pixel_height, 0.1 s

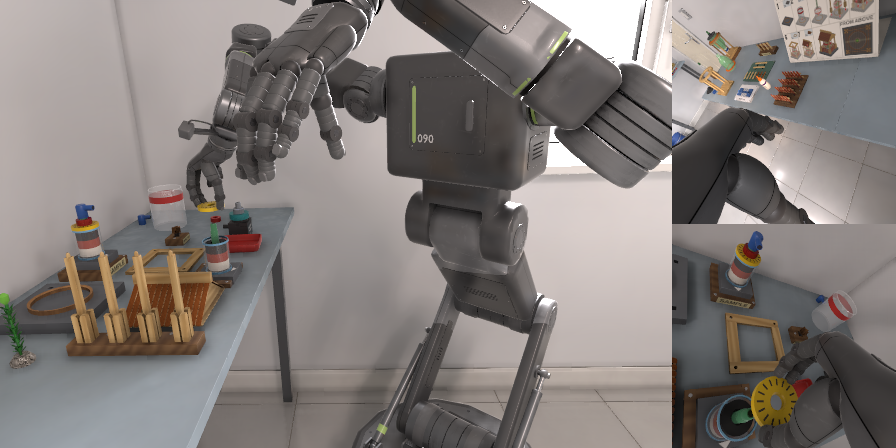R -294 243 931, 0 100 0, -80 0 61, 51, tips 14 6 124, 24 71 126, 6 73 125, -10 42 57, -22 41 52. L -40 67 419, 0 100 0, 66 0 75, 96, tips 15 12 123, 21 -106 124, 4 -106 125, -13 -107 122, -28 -104 102. Base. Camera 419, -1 31 95, 100 3 0

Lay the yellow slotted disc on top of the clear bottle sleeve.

R207208163499499503485t500509500i499496499m500496499r500500500l501499501 L296156352500500500500 B500500500
